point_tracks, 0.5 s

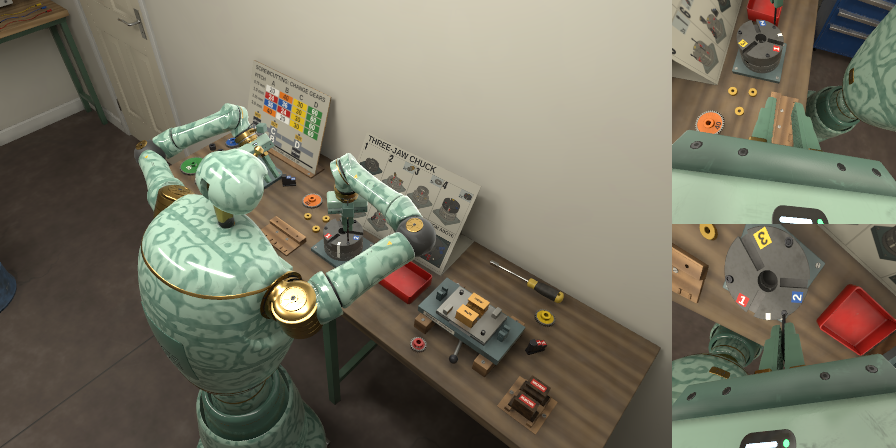R 34 6 1479, 3 71 70, 100 -6 1, 5. L -198 -146 1545, 53 83 13, -69 52 -49, 22. Base. Camera 1212, -3 -71 -71
0: (346.0, 194.5, 1.395)
1: (342.5, 225.3, 1.479)
2: (350.9, 224.9, 1.479)
10: (248.6, 141.9, 1.529)
11: (265.3, 178.6, 1.534)
12: (275.6, 172.2, 1.555)
base: (0.000, 0.000, 0.000)

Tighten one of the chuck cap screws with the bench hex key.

0: (346.2, 193.6, 1.393)
1: (345.5, 226.7, 1.471)
2: (347.8, 222.1, 1.484)
10: (248.6, 141.9, 1.529)
11: (265.3, 178.6, 1.534)
12: (275.5, 172.2, 1.555)
